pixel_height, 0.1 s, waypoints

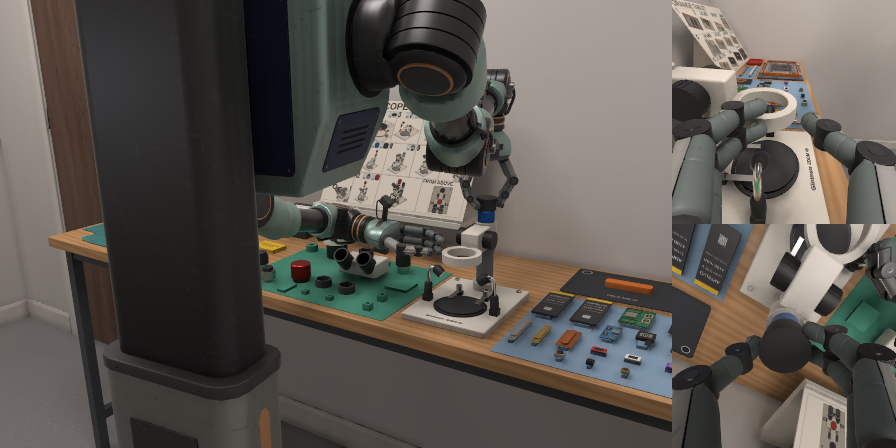R 308 320 1291, 0 100 0, -100 0 3, 34, tips 0 -27 146, 12 24 147, -12 25 147. L 179 394 1207, 80 11 -58, -59 0 -81, 30, tips 0 24 145, 12 -23 146, -12 -23 146. Base. Camera 532, -1 27 96, 100 3 0

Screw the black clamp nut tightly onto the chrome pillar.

R487199212500556500482t500516494i500491496m500490496 L431247138500500500499t500500500i500500500m500500500 B500500500
